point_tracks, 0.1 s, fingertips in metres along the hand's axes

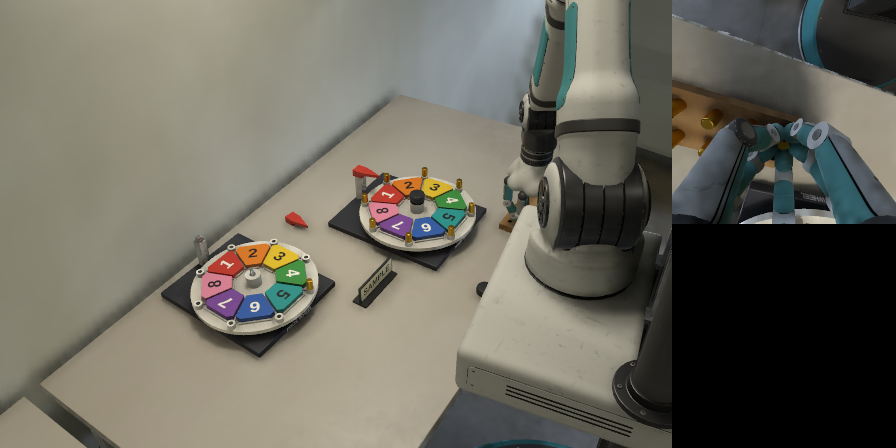R 394 -11 1346, 8 77 63, -95 25 -19, 8, tips 0 -12 146, 11 -3 147, 7 9 147, -7 10 147, -12 -4 147. Base. Camera 912, -7 -77 -63
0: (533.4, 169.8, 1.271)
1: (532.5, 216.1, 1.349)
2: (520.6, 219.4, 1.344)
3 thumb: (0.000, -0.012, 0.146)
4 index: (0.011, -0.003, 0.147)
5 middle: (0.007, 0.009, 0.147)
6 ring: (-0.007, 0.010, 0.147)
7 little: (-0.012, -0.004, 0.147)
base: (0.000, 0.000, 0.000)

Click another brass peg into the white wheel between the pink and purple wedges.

0: (534.1, 164.4, 1.263)
1: (536.0, 210.4, 1.343)
2: (518.3, 215.3, 1.335)
3 thumb: (0.000, 0.012, 0.129)
4 index: (-0.021, 0.007, 0.118)
5 middle: (-0.013, -0.018, 0.119)
6 ring: (0.014, -0.019, 0.118)
7 little: (0.020, 0.007, 0.119)
